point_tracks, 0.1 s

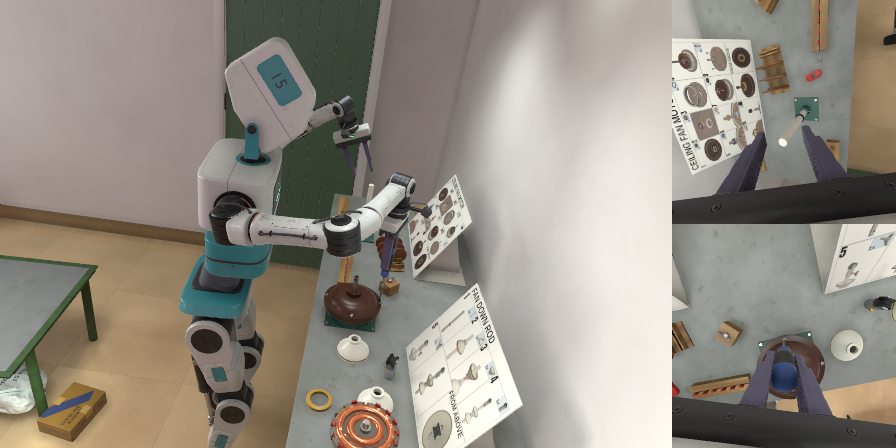R 155 117 1513, -11 87 48, -42 40 -82, 29. L 99 -201 1846, 29 78 55, -96 23 17, 55. Base. Camera 1024, 11 -87 -48
0: (392.6, 227.1, 1.455)
1: (388.7, 257.8, 1.532)
2: (383.3, 265.1, 1.493)
10: (352.9, 140.3, 1.780)
11: (351.9, 171.2, 1.852)
12: (371.4, 166.1, 1.840)
base: (0.000, 0.000, 0.000)

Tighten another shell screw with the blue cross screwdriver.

0: (392.4, 229.0, 1.457)
1: (388.2, 262.2, 1.521)
2: (383.2, 263.8, 1.510)
10: (353.3, 140.5, 1.780)
11: (352.2, 171.4, 1.852)
12: (371.7, 166.3, 1.840)
